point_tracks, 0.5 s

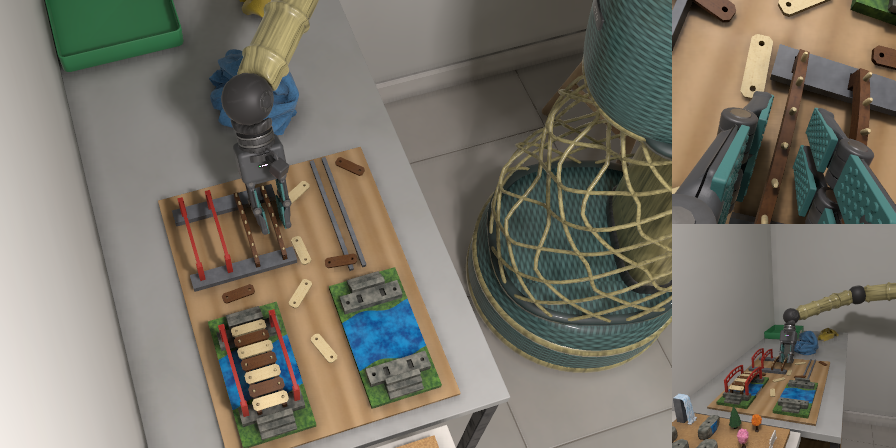R -114 -14 1660, 15 85 51, -95 26 -16, 28. Camera 2299, 2 -48 -88
0: (259.1, 156.5, 1.599)
1: (284.5, 212.0, 1.664)
2: (258.8, 219.0, 1.656)

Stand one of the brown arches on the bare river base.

0: (259.4, 157.1, 1.599)
1: (277.3, 214.6, 1.662)
2: (266.5, 217.5, 1.659)
